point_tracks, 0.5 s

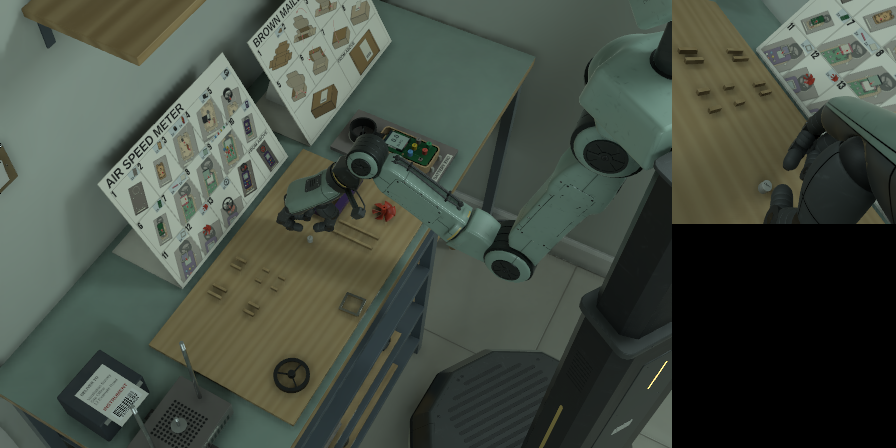R -59 12 1808, 2 58 81, -100 -5 6, 8, tips 22 37 128, 24 76 130, 8 52 89, -13 48 79. Base. Camera 2288, -1 -59 -81
0: (305.2, 194.6, 1.710)
1: (314.3, 228.9, 1.807)
2: (301.3, 228.2, 1.809)
3: (0.022, 0.037, 0.128)
4: (0.024, 0.076, 0.130)
5: (0.008, 0.052, 0.089)
6: (-0.013, 0.048, 0.079)
base: (0.000, 0.000, 0.000)

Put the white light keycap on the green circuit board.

0: (304.4, 195.8, 1.712)
1: (313.4, 228.8, 1.811)
2: (300.4, 230.8, 1.808)
3: (0.022, 0.037, 0.129)
6: (-0.013, 0.048, 0.080)
